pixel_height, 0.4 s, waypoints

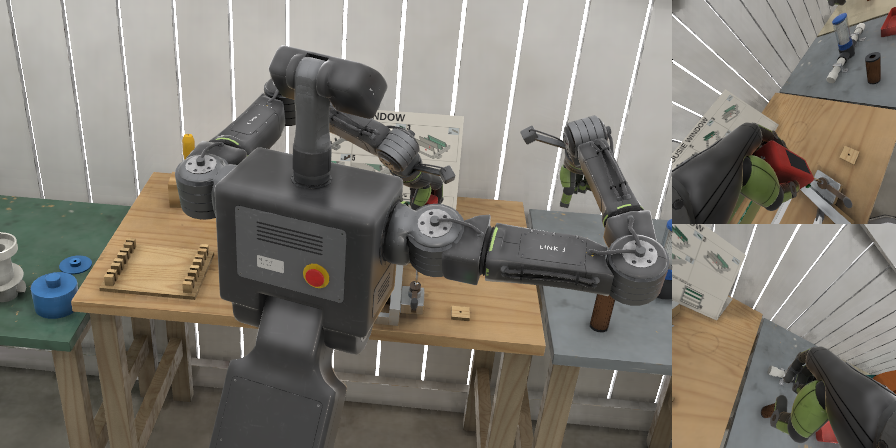R 492 833 1470, 0 100 1, 38 -1 93, 10, tips 18 29 106, 18 65 108, 6 43 74, -10 40 66, -21 39 60. L 213 903 1507, 0 100 0, -59 0 -81, 36, tips 15 -22 124, 21 -72 125, 4 -73 125, -12 -67 121, -27 -69 109. Base. Camera 1134, 2 52 85, 100 -3 0

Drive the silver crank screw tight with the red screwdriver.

R566201301500500500499t500500500i500500499m500500500r500500500l499500499 L423220226500500500486t502468489i500519495m500511497r501503499l500499500 B500500500
